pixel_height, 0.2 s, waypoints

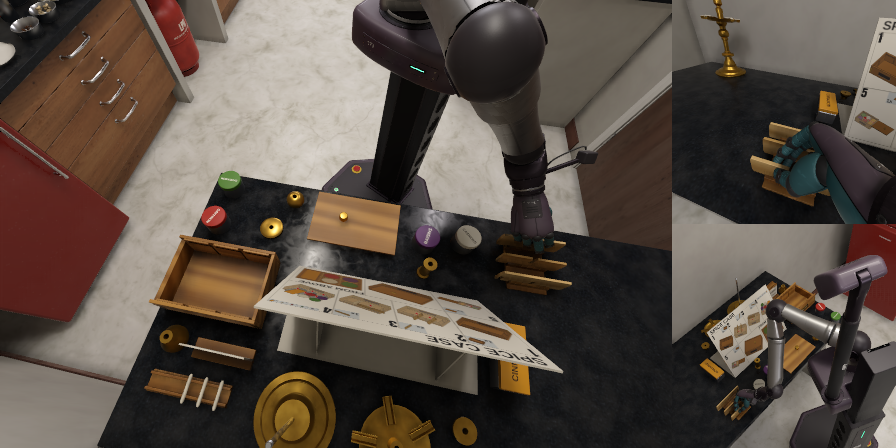R 483 643 276, 51 85 -16, -20 -6 -98, 1, tips 15 37 124, 24 53 125, 6 54 125, -10 40 62, -21 40 56. Base. Camera 699, 0 90 45, 100 0 0

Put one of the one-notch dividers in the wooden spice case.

R551233093500500500499t501513496i498492497m500493497r500500497l500500498
